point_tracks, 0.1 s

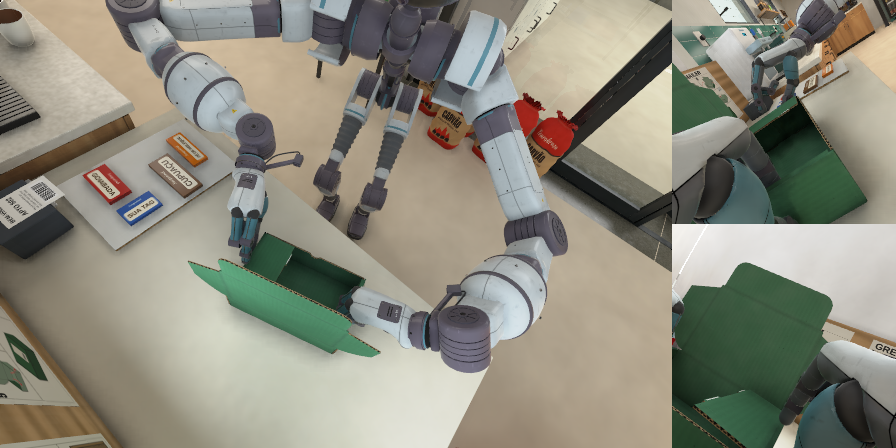R -186 55 694, -13 94 33, -1 33 -94, 15, tips 20 33 153, 23 83 155, 9 55 93. L 24 197 707, -45 38 81, 83 51 22, 1, tips 21 -41 153, 25 -67 153, 8 -58 77. Base. Camera 740, 16 -50 -85
0: (250.1, 194.2, 0.655)
1: (249.7, 245.4, 0.711)
2: (245.3, 252.0, 0.677)
3: (0.020, 0.033, 0.153)
4: (0.023, 0.083, 0.155)
5: (0.009, 0.055, 0.093)
10: (376.9, 304.0, 0.610)
11: (350.1, 316.1, 0.709)
12: (342.1, 311.7, 0.704)
13: (0.021, -0.041, 0.153)
14: (0.025, -0.067, 0.153)
15: (0.008, -0.058, 0.077)
base: (0.000, 0.000, 0.000)

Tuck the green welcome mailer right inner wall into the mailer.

0: (244.5, 198.8, 0.644)
1: (249.9, 247.0, 0.712)
2: (249.7, 255.4, 0.681)
3: (0.022, 0.032, 0.154)
4: (0.023, 0.084, 0.155)
10: (372.0, 308.3, 0.629)
11: (346.7, 318.3, 0.730)
12: (339.2, 314.2, 0.725)
13: (0.023, -0.051, 0.150)
14: (0.025, -0.065, 0.152)
15: (0.009, -0.056, 0.079)
